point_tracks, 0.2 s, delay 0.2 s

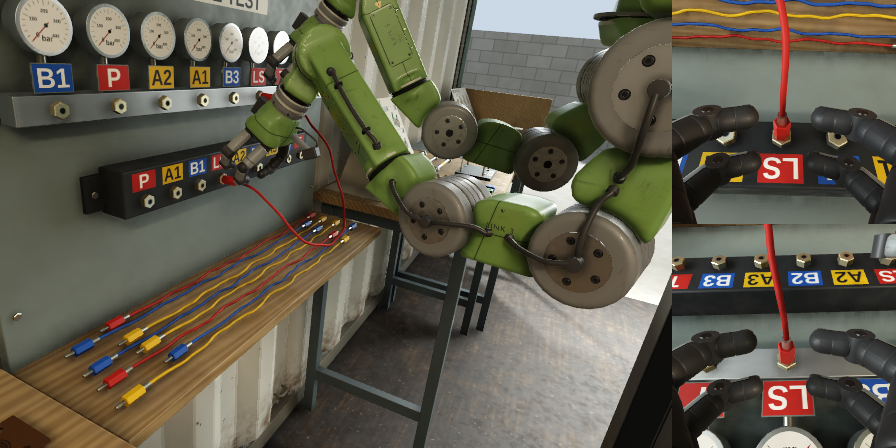R -104 -267 889, -58 64 50, -43 28 -86, 33, tips 19 -25 131, 18 25 131, -18 24 131, -18 -23 130. L -165 -90 806, -57 65 51, -43 29 -85, 33, tips 18 25 131, 18 -24 130, -18 -24 130, -18 24 131. Base. Camera 452, 10 -93 -36
0: (316.5, 36.8, 0.829)
1: (289.2, 87.8, 0.912)
2: (274.9, 88.4, 0.866)
3: (0.019, -0.025, 0.131)
4: (0.018, 0.025, 0.131)
5: (-0.018, 0.024, 0.131)
6: (-0.018, -0.023, 0.130)
10: (276.5, 121.5, 0.746)
11: (233.8, 175.6, 0.784)
12: (251.8, 169.8, 0.829)
13: (0.018, 0.025, 0.131)
14: (0.018, -0.024, 0.130)
15: (-0.018, -0.024, 0.130)
16: (-0.018, 0.024, 0.131)
base: (0.000, 0.000, 0.000)

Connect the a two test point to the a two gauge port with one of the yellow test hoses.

0: (370.8, 42.1, 0.803)
1: (332.5, 87.8, 0.888)
2: (319.9, 88.4, 0.843)
3: (0.019, -0.024, 0.130)
4: (0.018, 0.024, 0.131)
6: (-0.018, -0.024, 0.131)
10: (326.0, 119.6, 0.697)
11: (275.0, 174.4, 0.735)
12: (291.3, 168.5, 0.780)
13: (0.018, 0.024, 0.131)
